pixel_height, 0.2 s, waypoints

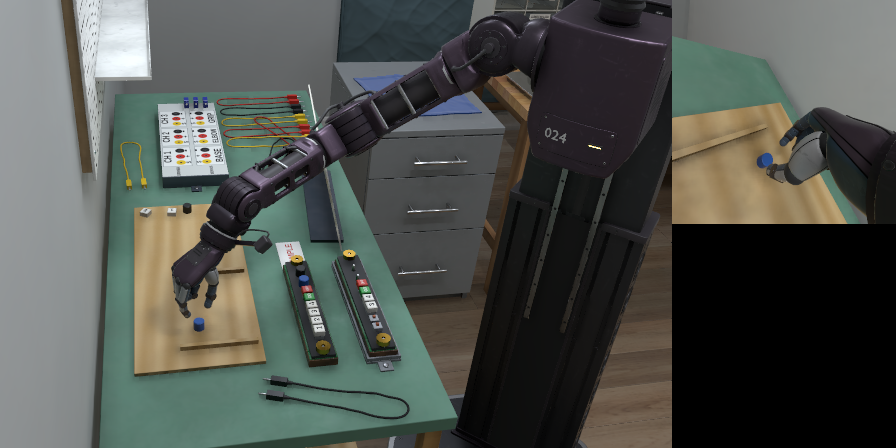R -177 841 1013, 0 100 0, -74 0 -67, 17, tips 12 19 105, 13 60 105, 5 37 62, -9 34 56, -18 33 50. Base. Camera 896, 4 54 84, 100 -7 0

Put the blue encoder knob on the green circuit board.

R197306055500501500499t500500500i500500500m500500500r500500499l500500500 B500500500
